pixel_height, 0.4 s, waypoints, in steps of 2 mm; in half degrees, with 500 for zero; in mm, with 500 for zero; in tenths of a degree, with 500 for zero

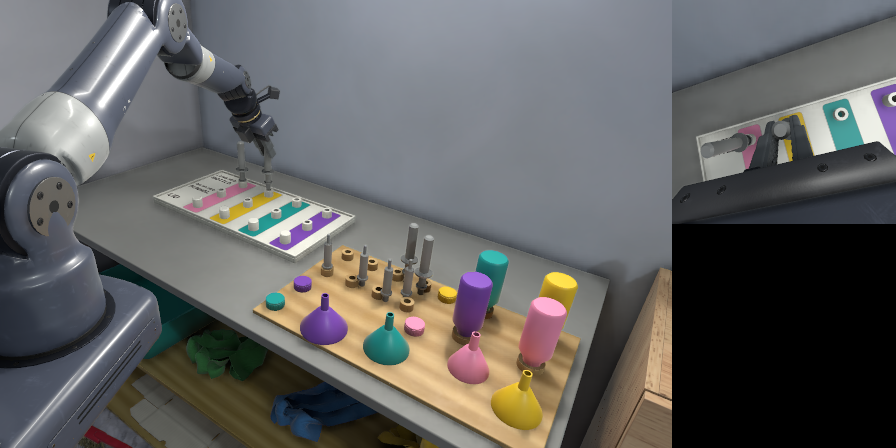R -163 422 1176, 28 87 41, 82 1 -58, 17. Base. Camera 1326, 2 47 88, 100 -4 0

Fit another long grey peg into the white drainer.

R267158441500502499483 B500500500
